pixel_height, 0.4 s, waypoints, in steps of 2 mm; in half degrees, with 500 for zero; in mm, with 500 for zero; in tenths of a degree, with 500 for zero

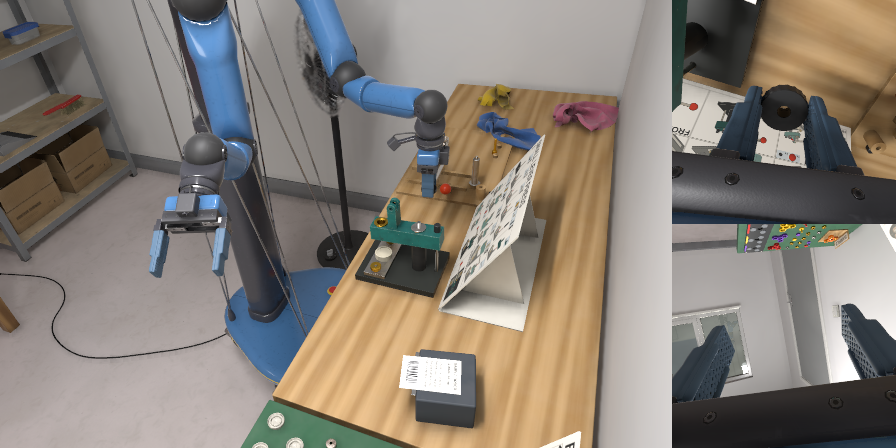R -297 550 620, -6 42 -90, 100 0 -7, 94. L 164 761 1097, 0 100 1, 27 -1 96, 38. Base. Camera 1717, -6 61 79, 100 10 0

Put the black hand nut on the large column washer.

R186266584 L419205487500497501490 B500500500
